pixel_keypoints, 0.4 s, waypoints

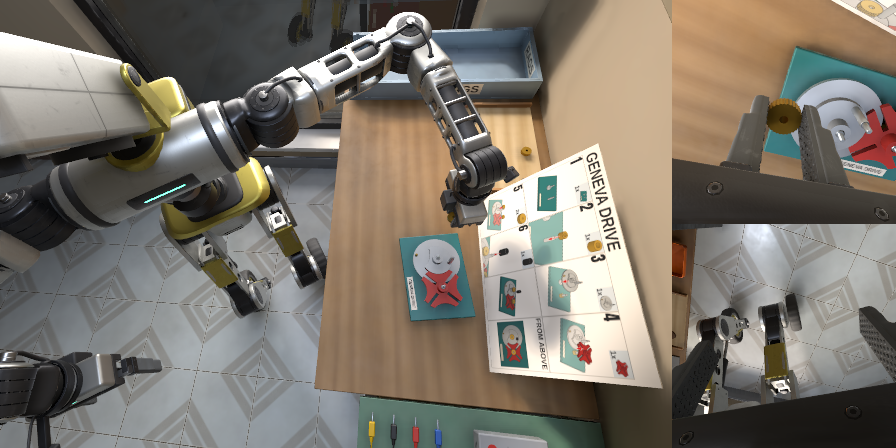R -373 276 568, 10 39 92, -90 42 -8, 110. L 272 -17 748, 10 38 92, 11 91 -39, 25. Base. Camera 824, -10 -39 -92

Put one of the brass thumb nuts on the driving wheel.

R227741500 L619507478609542488604531475 B500500500
